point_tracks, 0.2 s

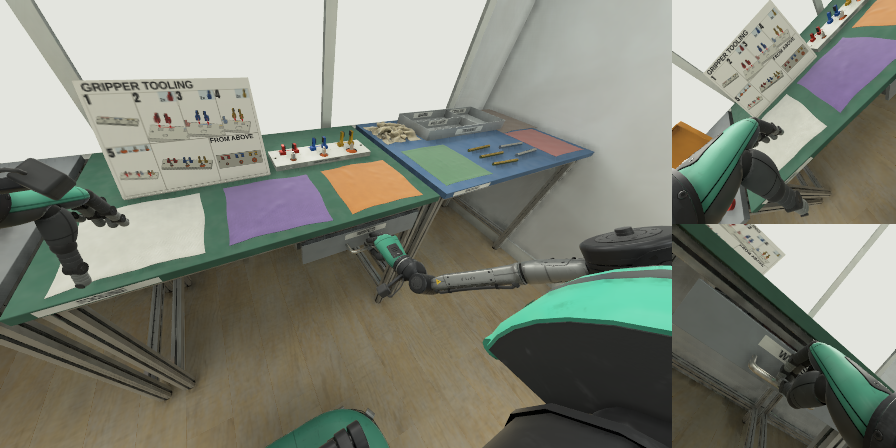R 110 81 734, -33 14 93, -30 -95 4, 0, tips 15 50 120, 20 57 124, 5 59 125, -12 54 120, -27 57 109. L -360 35 345, -7 72 69, 24 69 -68, 96, tips 15 12 123, 21 -105 124, 4 -106 125, -12 -107 121, -27 -101 104. Base. Head -26 35. Camera 1262, 7 -72 -69
0: (388.8, 246.1, 0.622)
1: (369.4, 250.7, 0.733)
2: (367.5, 244.9, 0.734)
3: (0.015, 0.050, 0.120)
4: (0.020, 0.057, 0.124)
5: (0.005, 0.059, 0.125)
6: (-0.012, 0.054, 0.120)
7: (-0.027, 0.057, 0.109)
10: (34.1, 179.0, 0.262)
11: (80.9, 277.7, 0.305)
12: (117.1, 219.9, 0.385)
13: (0.015, 0.012, 0.123)
14: (0.021, -0.105, 0.124)
15: (0.004, -0.106, 0.125)
16: (-0.012, -0.107, 0.121)
17: (-0.027, -0.101, 0.104)
base: (0.000, 0.000, 0.000)
head: (-0.452, 0.619)

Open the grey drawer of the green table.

0: (391.1, 250.2, 0.618)
1: (371.3, 254.5, 0.729)
2: (369.4, 248.6, 0.730)
3: (0.017, 0.055, 0.118)
4: (0.020, 0.050, 0.122)
5: (0.005, 0.056, 0.124)
6: (-0.012, 0.055, 0.121)
10: (36.2, 178.7, 0.264)
11: (82.2, 276.8, 0.307)
12: (118.0, 219.6, 0.387)
16: (-0.012, -0.107, 0.122)
17: (-0.028, -0.104, 0.102)
